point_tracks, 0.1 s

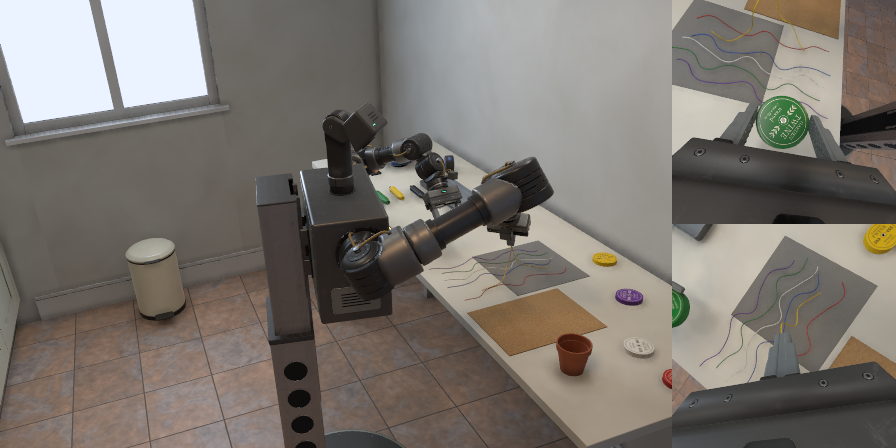R 501 49 1866, 28 54 80, 91 12 -40, 0. L 368 3 2043, 31 90 -30, -93 22 -30, 69. Base. Camera 1019, -7 -90 -43
0: (506.8, 217.3, 1.770)
1: (506.3, 239.6, 1.870)
2: (513.4, 240.5, 1.862)
10: (438.6, 189.9, 2.078)
11: (439.6, 227.0, 2.029)
12: (464.4, 220.9, 2.056)
base: (0.000, 0.000, 0.000)

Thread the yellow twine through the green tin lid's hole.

0: (508.9, 210.5, 1.757)
1: (506.3, 232.4, 1.859)
2: (513.5, 233.0, 1.853)
10: (443.4, 186.1, 2.069)
11: (446.3, 222.8, 2.023)
12: (467.3, 217.6, 2.044)
